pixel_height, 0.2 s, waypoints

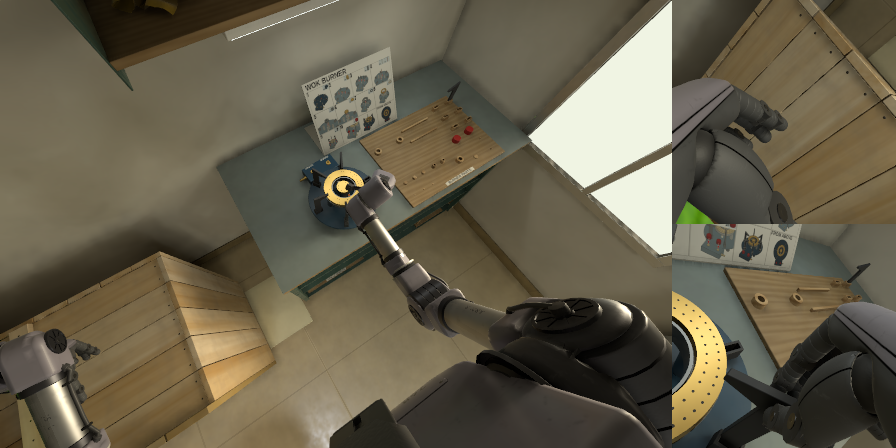R 139 782 434, 2 100 4, 38 -4 92, 2, tips 15 37 124, 21 54 125, 5 53 125, -12 43 55, -28 41 51. L -577 651 -118, 10 82 -57, 56 -52 -65, 96, tips 15 12 123, 26 -105 124, 5 -106 125, -16 -106 122, -40 -102 103. Base. Camera 943, 0 93 36, 100 0 0

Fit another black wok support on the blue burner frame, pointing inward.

R375191159500500500498t503528487i499483492m500487492r500499501l500500500 L085373292 B500500500
